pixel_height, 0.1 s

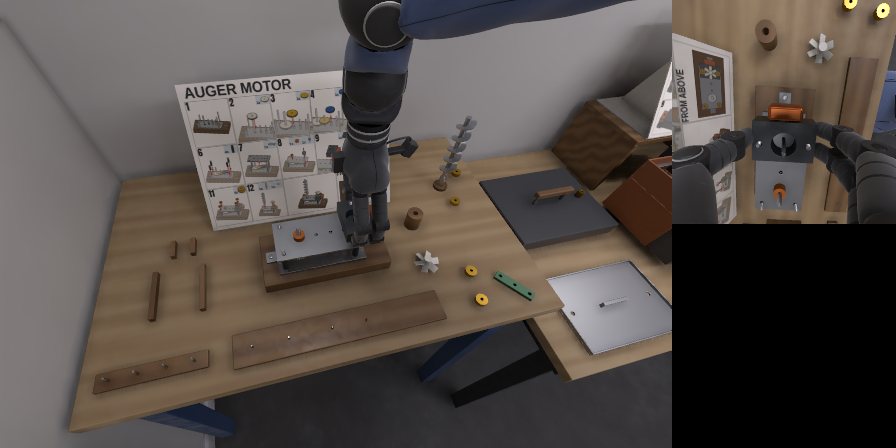R 58 460 370, 2 100 0, 24 0 -97, 74, tips 0 -49 176, 15 48 178, -15 48 178. Base. Camera 588, 3 80 60, 100 -4 0

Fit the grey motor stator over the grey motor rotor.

R356215125500500500485t500528495i500478497m500478497 B500500500
